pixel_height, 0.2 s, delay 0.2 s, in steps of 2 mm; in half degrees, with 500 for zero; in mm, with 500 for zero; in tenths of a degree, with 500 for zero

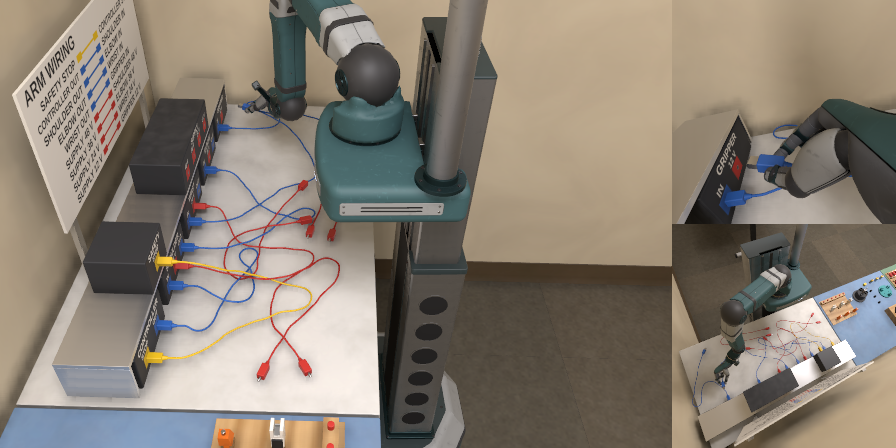R -228 903 1517, -77 57 29, 36 1 93, 2, tips 16 35 124, 16 59 125, 7 45 62. Base. Camera 1814, 1 66 75, 100 -1 0

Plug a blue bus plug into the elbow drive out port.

R249109453500499499498t504531485i505470485m500500500 B500500501
